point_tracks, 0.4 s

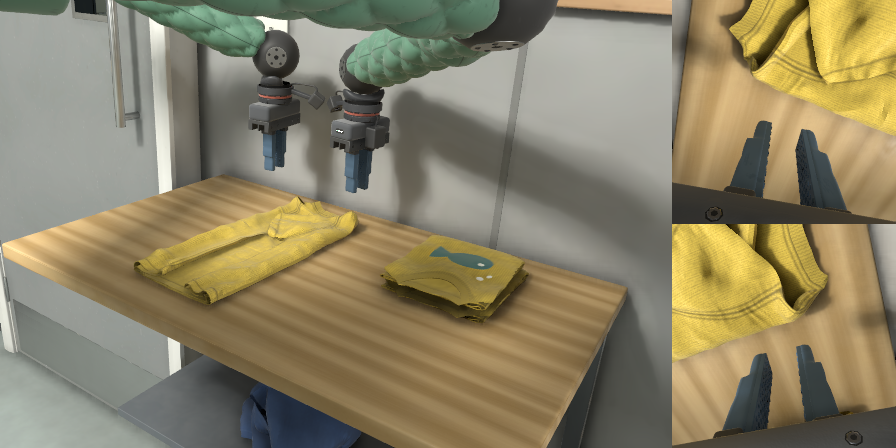R 39 -74 1157, -5 93 37, 67 -24 70, 22. L -122 -122 1247, -5 93 37, -49 30 -82, 22. Base. Camera 1283, 5 -93 -37
0: (360.6, 118.3, 1.112)
1: (348.7, 185.1, 1.142)
2: (363.5, 180.7, 1.171)
10: (274.3, 100.9, 1.202)
11: (267.5, 163.8, 1.230)
12: (279.5, 159.1, 1.264)
base: (0.000, 0.000, 0.000)

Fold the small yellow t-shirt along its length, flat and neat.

0: (352.2, 122.7, 1.133)
1: (341.9, 188.6, 1.161)
2: (354.1, 183.4, 1.194)
10: (289.8, 108.6, 1.207)
11: (282.2, 170.9, 1.236)
12: (295.1, 166.3, 1.268)
